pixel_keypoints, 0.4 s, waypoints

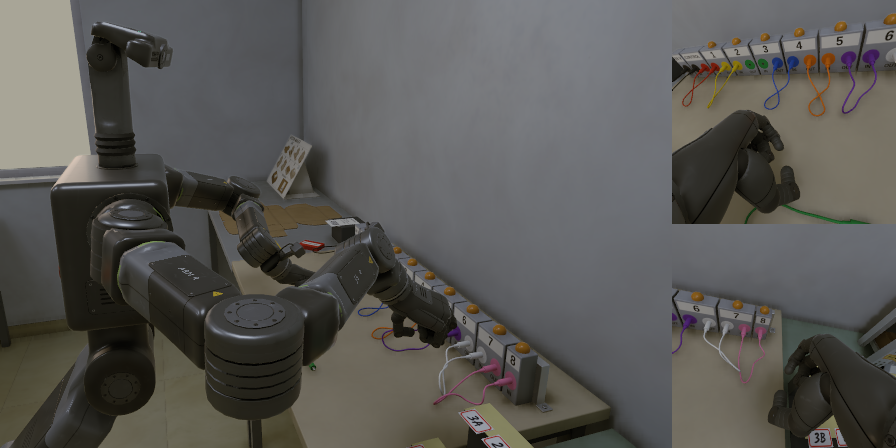R 148 198 906, 0 81 59, 100 1 -1, 12, tips 18 27 106, 17 66 108, 6 43 74, -10 40 66, -22 39 59. L -44 214 1244, 28 96 5, -62 22 -76, 12, tips 18 -28 106, 18 -66 107, 7 -43 74, -10 -40 66, -21 -39 60. Base. Camera 652, 1 -95 -30

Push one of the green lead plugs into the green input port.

R591592500576668500592669500t500500500i499499500m500500500r500500500l501500499 L459598459463679446474676435t500500500i500500500m500500500r500500499l500500500 B500500500
